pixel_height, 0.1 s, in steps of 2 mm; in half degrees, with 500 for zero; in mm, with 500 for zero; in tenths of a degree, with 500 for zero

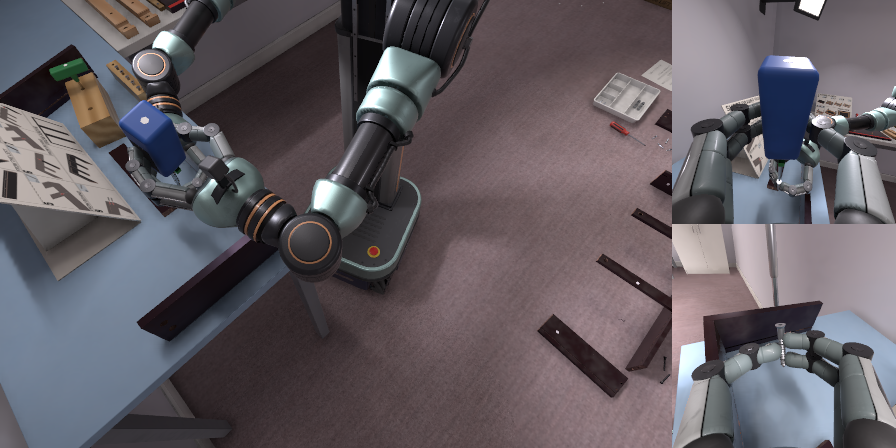R -304 520 361, 23 36 -90, -93 -20 -32, 1, tips 0 -11 129, 12 7 130, -12 7 131. L -240 335 308, -82 -17 55, 57 -7 82, 35, tips 0 26 145, 12 -26 146, -12 -26 146. Base. Camera 1513, -5 87 49, 100 6 0

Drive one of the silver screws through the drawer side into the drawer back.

R180194497500500500499t500502498i500498499m500498499 L159147585500500500485t500460479i500531488m500532487 B500500500
